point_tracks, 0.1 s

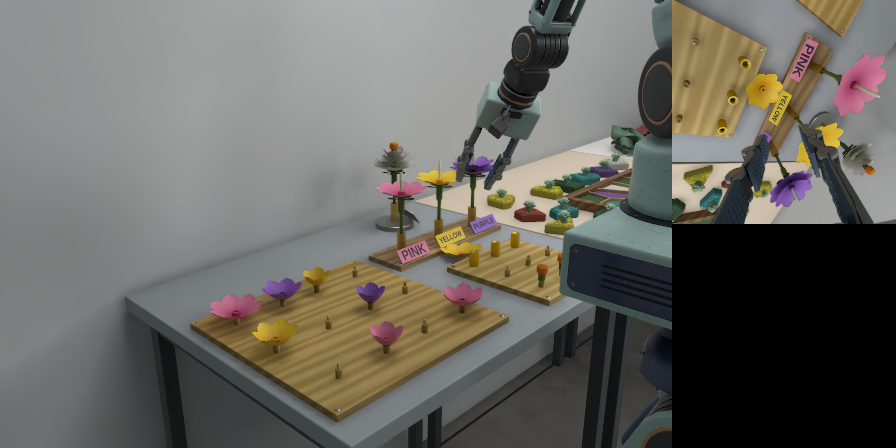R 268 -96 1229, -20 66 72, -96 -28 -1, 45. Base. Camera 475, -4 -95 -32
0: (500.1, 124.2, 1.143)
1: (492.0, 177.7, 1.229)
2: (459.6, 168.0, 1.229)
base: (0.000, 0.000, 0.000)

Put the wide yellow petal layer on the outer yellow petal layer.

0: (505.2, 133.3, 1.137)
1: (496.4, 189.0, 1.218)
2: (464.3, 176.3, 1.224)
